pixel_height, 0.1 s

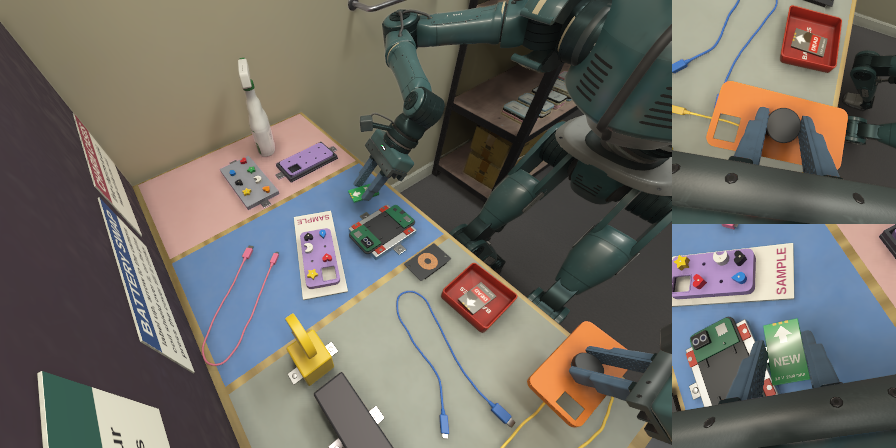R 28 516 510, -56 80 -21, -34 0 94, 36. L 306 467 114, -34 83 45, 79 0 61, 32. Base. Camera 584, -5 78 62, 100 7 0

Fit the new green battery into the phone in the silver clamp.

R374201066500483500492 L590365117500500500468 B500500500
